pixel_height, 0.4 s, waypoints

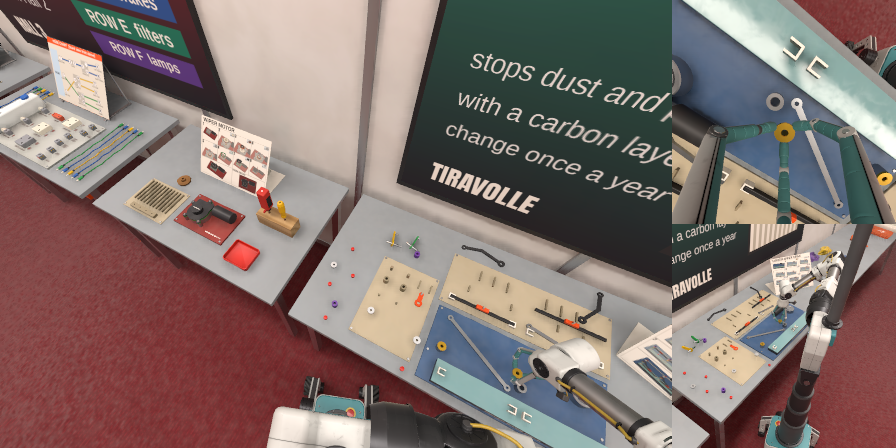R 602 1116 142, 0 100 0, -92 0 39, 26, tips 0 -19 199, 18 10 199, -17 10 199. Base. Camera 1183, -1 83 55, 100 1 0

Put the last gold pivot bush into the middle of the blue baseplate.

R524377065500501500486t500510498i486491494m513492495 B500500500
